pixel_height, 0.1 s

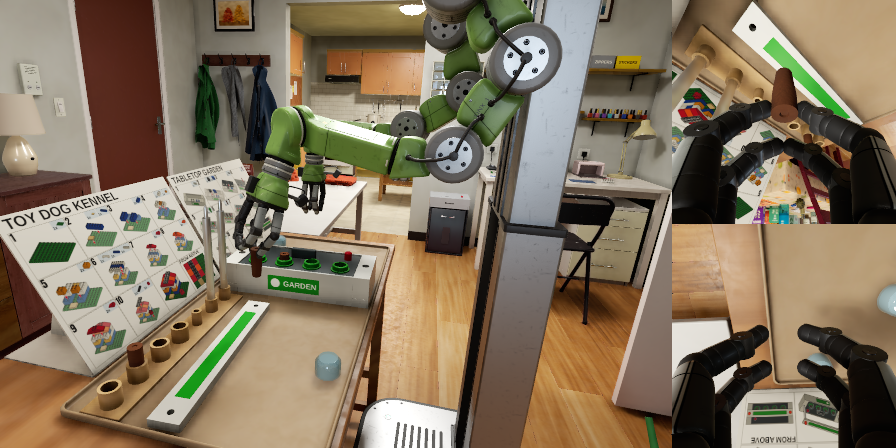R -64 325 1254, 0 100 0, -25 0 -97, 24, tips 18 -20 146, 18 20 147, -18 20 147, -18 -20 146. L -163 272 726, -33 92 -23, 56 -1 -83, 18, tips 19 17 146, 18 -17 146, -18 -7 143, -18 7 143. Base. Camera 453, 1 29 96, 100 -3 0

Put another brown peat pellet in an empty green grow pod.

R312207127500500500501t500501500i500500500m500500500r500500500 L268239181501493499485t500492497i500512496m500503499r500498499 B500500500
